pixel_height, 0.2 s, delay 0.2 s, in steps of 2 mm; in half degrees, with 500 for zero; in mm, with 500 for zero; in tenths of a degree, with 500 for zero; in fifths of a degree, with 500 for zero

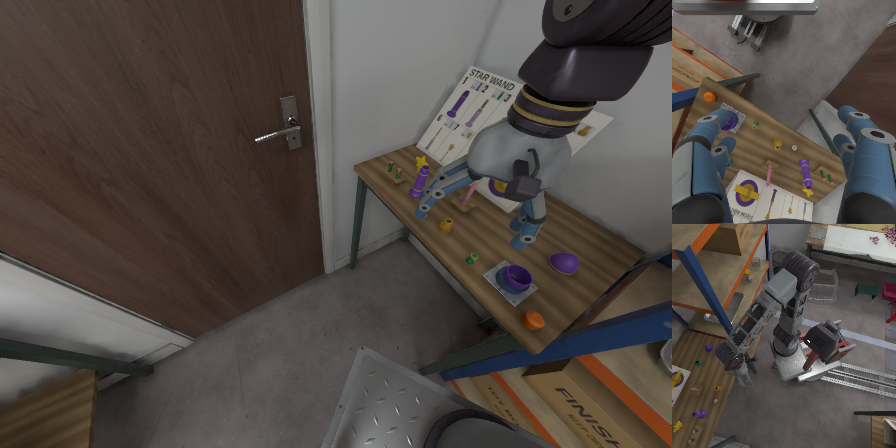R 207 265 225, 0 100 0, -91 0 42, 121, tips 18 -69 147, 18 69 147, -18 69 147, -18 -69 147. Base. Head 26 52. Camera 1327, 0 78 62, 100 0 0

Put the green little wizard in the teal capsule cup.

R482221502501495500472t500513500i500483500m500483500r500517500 B500500500
